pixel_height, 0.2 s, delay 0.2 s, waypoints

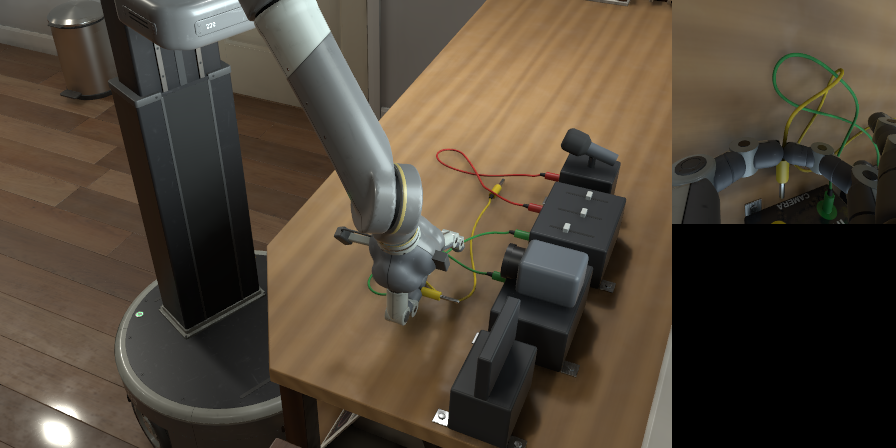R 93 820 882, 20 91 37, 42 -42 80, 0, tips 0 -13 158, 30 97 176, 0 9 159, -30 94 176. Base. Camera 856, -2 61 79, 100 4 0

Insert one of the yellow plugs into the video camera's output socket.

R430293037501499500501t500506497i500500500m500490494r500500500 B500500501
